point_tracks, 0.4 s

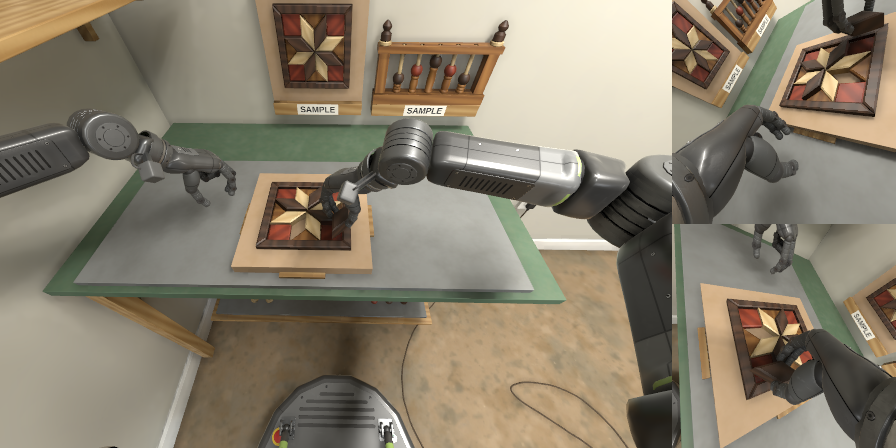R 10 -17 547, -2 67 74, -72 -52 45, 31, tips 15 23 124, 24 69 125, 6 69 126, -10 43 56, -22 42 51. L -272 -66 582, 0 62 78, -71 55 -44, 42, tips 15 -18 125, 24 -75 125, 7 -76 126, -10 -40 66, -21 -39 60. Base. Head 1 47. Camera 517, 0 -62 -78
0: (341.7, 168.7, 0.458)
1: (348.3, 221.0, 0.536)
2: (331.1, 209.1, 0.559)
3: (0.015, 0.023, 0.124)
4: (0.024, 0.069, 0.125)
5: (0.006, 0.069, 0.126)
6: (-0.010, 0.043, 0.056)
7: (-0.022, 0.042, 0.051)
10: (193.6, 149.8, 0.489)
11: (203.9, 201.1, 0.569)
12: (228.6, 187.5, 0.596)
13: (0.015, -0.018, 0.125)
14: (0.024, -0.075, 0.125)
15: (0.007, -0.076, 0.126)
16: (-0.010, -0.040, 0.066)
17: (-0.021, -0.039, 0.060)
base: (0.000, 0.000, 0.000)
head: (0.013, 0.824)

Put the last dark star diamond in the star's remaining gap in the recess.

0: (292.0, 164.4, 0.471)
1: (302.6, 214.8, 0.551)
2: (292.2, 206.3, 0.568)
3: (0.015, 0.032, 0.123)
4: (0.024, 0.065, 0.124)
5: (0.006, 0.064, 0.124)
6: (-0.010, 0.044, 0.055)
7: (-0.021, 0.042, 0.051)
10: (193.2, 149.5, 0.488)
11: (203.5, 200.9, 0.569)
12: (228.3, 187.3, 0.596)
